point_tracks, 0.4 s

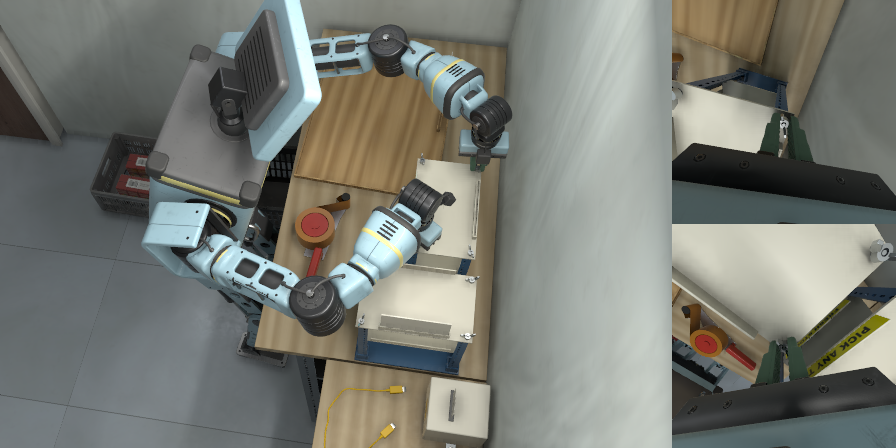R 179 46 1672, 2 46 89, 72 61 -33, 12. L 350 -144 1766, 4 45 89, 100 6 -7, 12. Base. Camera 1778, -2 -46 -89
0: (415.9, 218.8, 1.566)
1: (406.5, 238.4, 1.678)
2: (416.8, 246.9, 1.667)
10: (483.9, 137.4, 1.659)
11: (483.2, 165.0, 1.765)
12: (470.1, 164.3, 1.767)
base: (0.000, 0.000, 0.000)

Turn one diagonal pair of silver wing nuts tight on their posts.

0: (415.6, 219.2, 1.566)
1: (411.7, 238.8, 1.678)
2: (411.5, 247.2, 1.668)
10: (476.7, 141.8, 1.656)
11: (478.8, 167.9, 1.762)
12: (473.6, 162.3, 1.770)
